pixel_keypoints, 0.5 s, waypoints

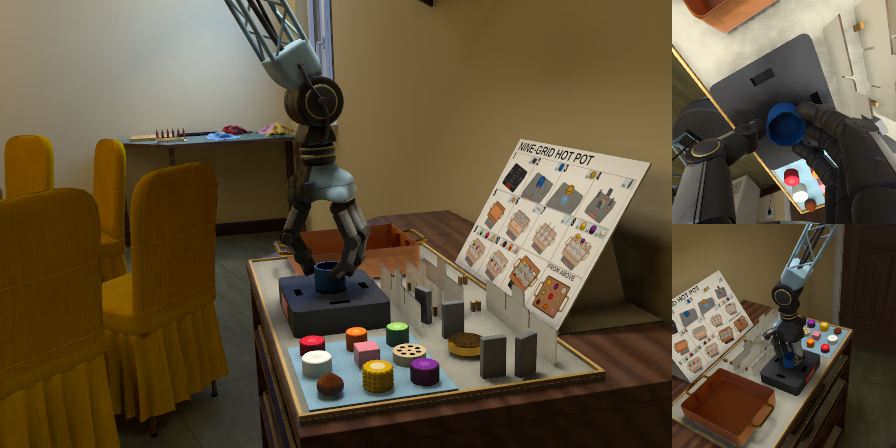R -14 68 1149, 8 97 22, 95 -1 -31, 49, tips 0 -34 175, 30 24 177, 0 37 179, -30 23 177. Camera 424, -4 -97 -23

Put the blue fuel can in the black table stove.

R485474503477574501506574505t500509498i500498499m500485497r500500500
